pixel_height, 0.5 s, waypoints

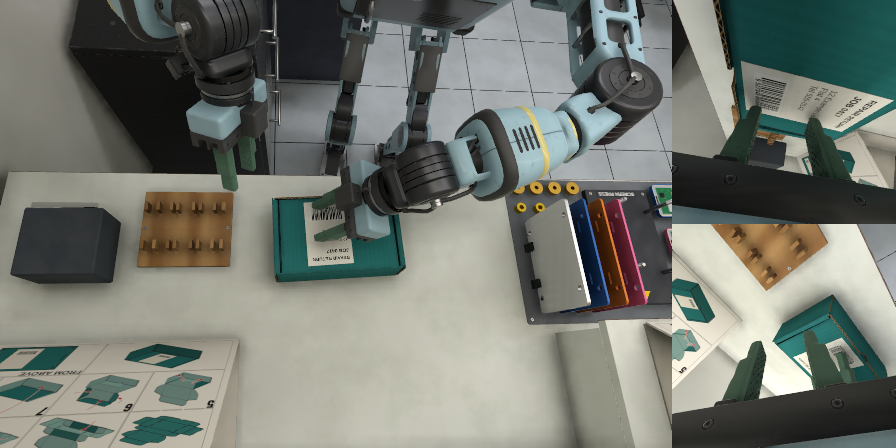R -85 544 260, 4 90 -43, 40 38 83, 40. L 42 640 224, -61 79 -6, 9 0 -100, 46. Base. Camera 724, 10 94 32, 99 -10 0

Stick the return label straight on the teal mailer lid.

R239170181 L338220076500500500500 B500500500
